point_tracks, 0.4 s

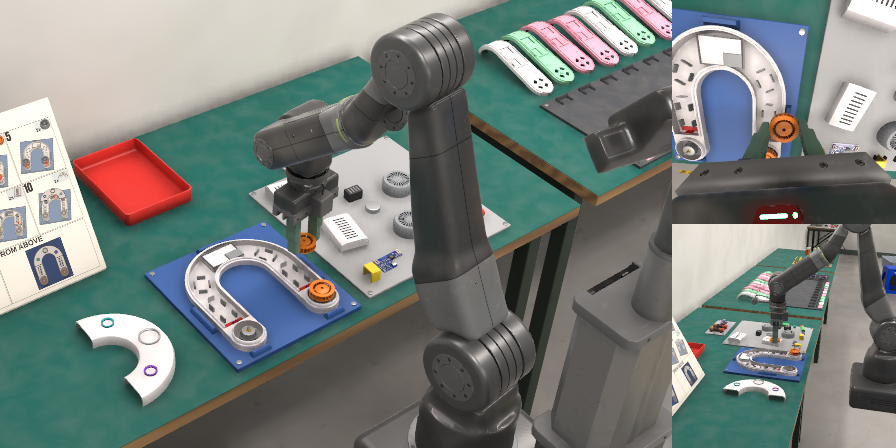R -54 25 1874, -6 77 63, 64 -45 62, 40. Base. Camera 1259, 6 -78 -62
0: (305.9, 181.1, 1.798)
1: (290.8, 246.6, 1.855)
2: (314.5, 230.0, 1.892)
base: (0.000, 0.000, 0.000)

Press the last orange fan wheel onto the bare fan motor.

0: (271.8, 220.5, 1.715)
1: (261.6, 289.2, 1.770)
2: (278.7, 269.4, 1.809)
